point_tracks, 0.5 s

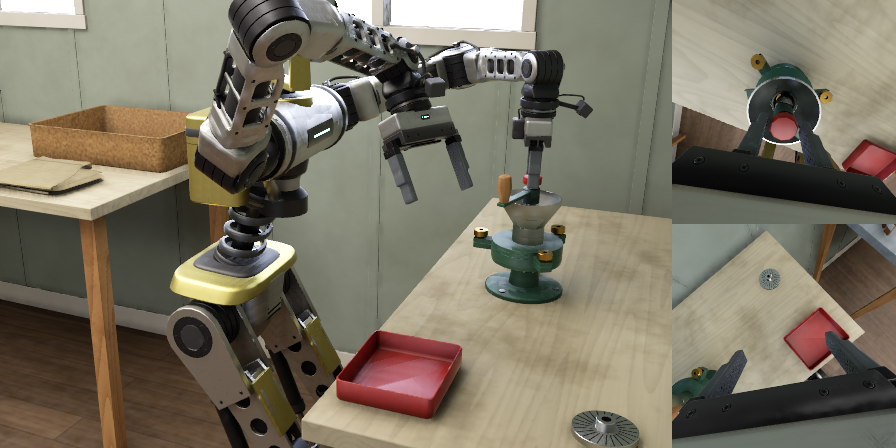R 155 -55 1202, 31 94 -9, -78 20 -60, 110. L 373 -87 1499, 0 95 32, -18 32 -93, 45. Base. Camera 1425, 0 -95 -32
0: (411.6, 113.7, 1.214)
1: (466.0, 180.0, 1.241)
2: (406.1, 194.6, 1.164)
10: (537.2, 114.8, 1.460)
11: (532.5, 182.0, 1.469)
12: (530.8, 173.0, 1.529)
base: (0.000, 0.000, 0.000)

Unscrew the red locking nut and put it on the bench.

0: (411.6, 113.7, 1.214)
1: (466.1, 180.0, 1.241)
2: (406.2, 194.6, 1.163)
10: (537.1, 114.7, 1.460)
11: (532.0, 179.9, 1.481)
12: (531.1, 174.8, 1.516)
